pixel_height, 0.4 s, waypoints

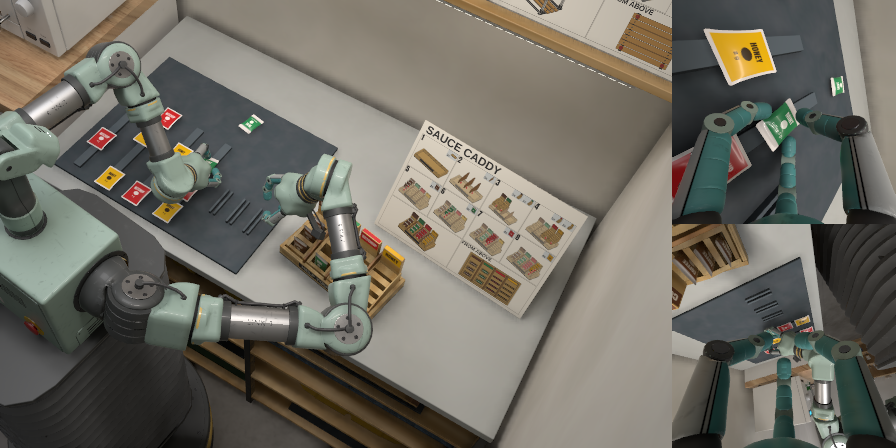R -17 1333 901, -45 84 28, -89 -42 -17, 29, tips 0 -23 147, 19 11 146, -19 11 146. L -196 1537 1150, 20 67 72, 18 -74 64, 36, tips 0 24 146, 26 -9 147, -26 -8 147. Base. Camera 1575, 7 84 54, 100 -9 0

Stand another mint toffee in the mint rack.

R278190219556475535501t500500500i500500500m500500500 L206158074492508500490t500502501i495493500m507490499 B500500500
